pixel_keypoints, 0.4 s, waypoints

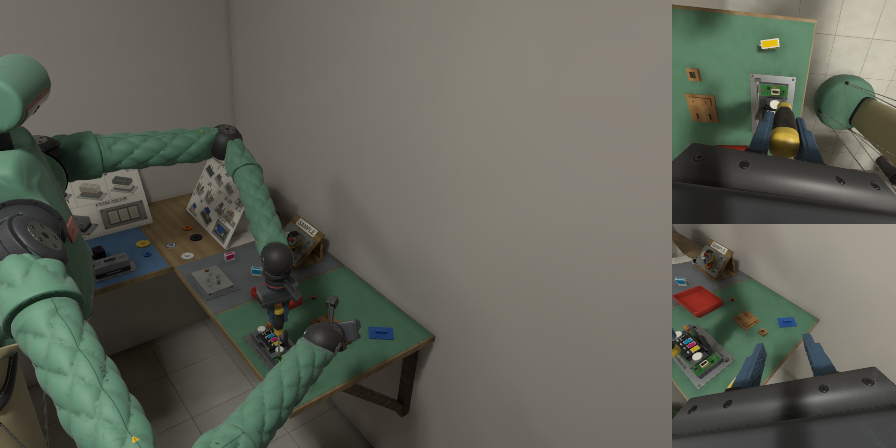R 28 274 1389, 29 2 96, 94 -20 -28, 52. L -167 274 1500, -4 87 50, -88 20 -42, 29. Base. Camera 1177, 4 -87 -49

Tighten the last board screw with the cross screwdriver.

R496663500 L441592501439640509446642492 B500500500
